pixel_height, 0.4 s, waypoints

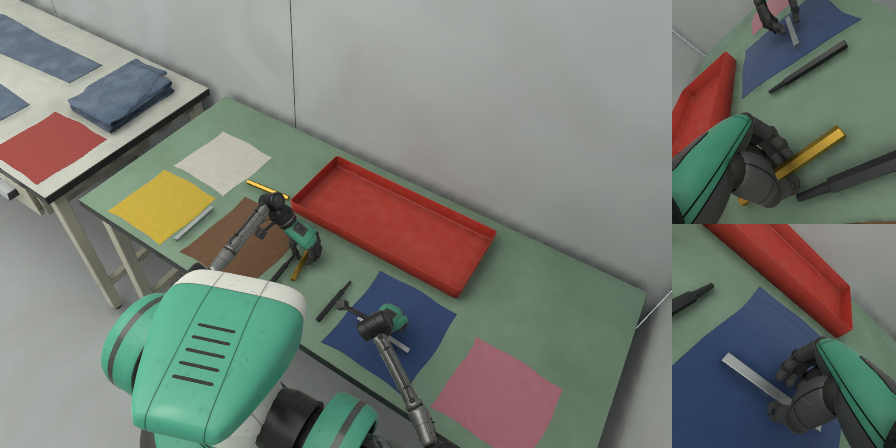R 161 1244 695, 0 100 1, 55 -1 84, 27, tips 15 26 125, 21 67 126, 4 68 125, -13 68 121, -28 70 109. L -67 1259 948, 1 100 0, -91 1 41, 20, tips 15 -28 125, 21 -63 125, 4 -62 125, -12 -63 121, -28 -64 109. Base. Camera 1274, 2 76 65, 100 -3 0

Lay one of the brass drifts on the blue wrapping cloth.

R384326054500499500499t500500499i500500500m500500500r500499500l500500500 L303258013500500500481t501485496i500505498m500505498r500505500l500505500 B500500500
